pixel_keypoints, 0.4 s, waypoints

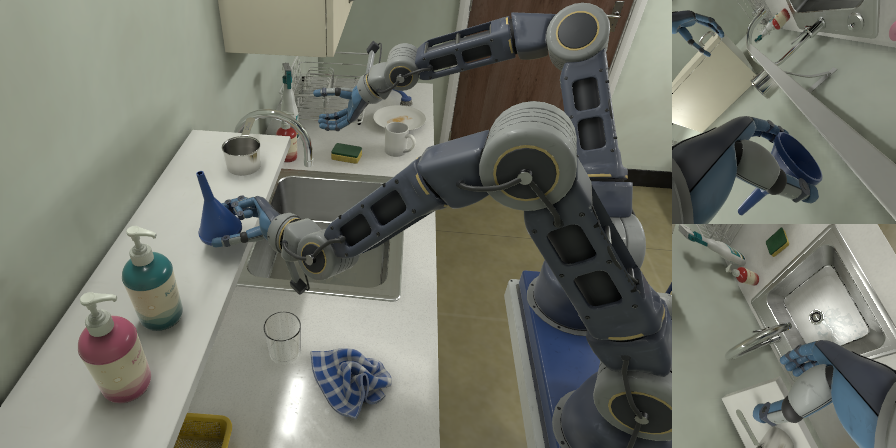R -34 -268 1170, -99 1 15, 13 56 82, 61, tips 12 3 104, 18 77 105, 3 76 105, -11 77 102. L -194 1 881, -99 12 12, 0 69 -73, 66, tips 13 2 105, 20 -78 106, 5 -74 105, -8 -37 46. Camera 966, 0 -77 -64

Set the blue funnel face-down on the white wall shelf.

R537319500482301498487344502t500500500i500500500m500500500r500500500 L443508525372538527379499516t500491501i499505500m500503500r500500500
